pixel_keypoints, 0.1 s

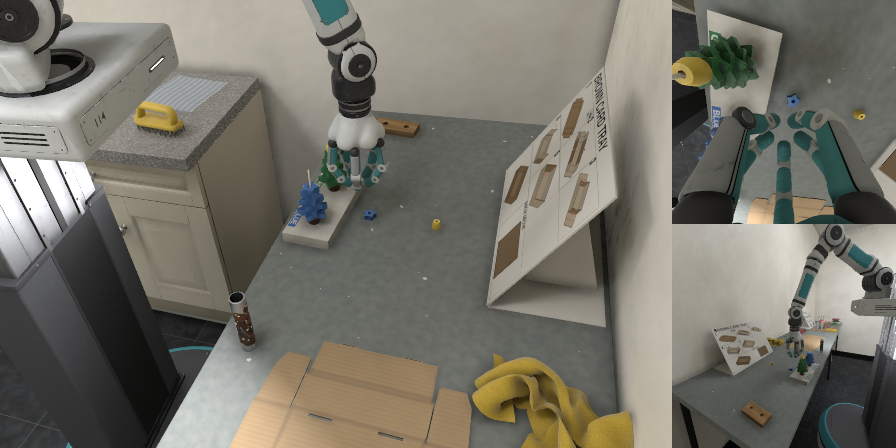R 46 -92 1146, 7 77 63, 50 52 -69, 26, tips 0 -21 147, 20 -6 146, 12 17 146, -12 17 147, -20 -7 146. Base. Camera 1568, -7 -77 -64

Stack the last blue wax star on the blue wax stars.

R526364514523431516533451510t500500500i500500500m500500500r500500500l500500500
